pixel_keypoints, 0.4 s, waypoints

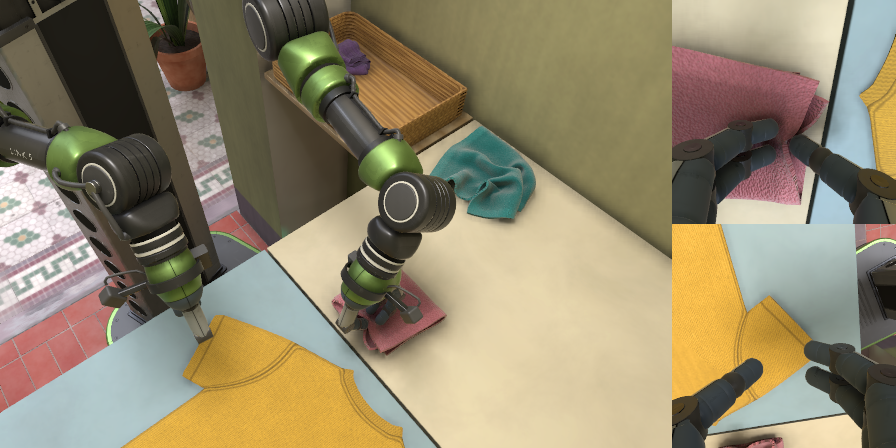R -194 128 737, 0 61 79, -53 -67 52, 33, tips 0 -26 145, 12 24 147, -12 24 146. L 50 142 821, 3 59 81, -78 51 -35, 9, tips 0 13 143, 12 -13 145, -12 -13 145. Base. Camera 776, 0 -61 -79

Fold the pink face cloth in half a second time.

R337567500364659502351619498t500500500i500500500m500500500 L535577500527645501538630499t500496499i500504499m500504499 B500500500
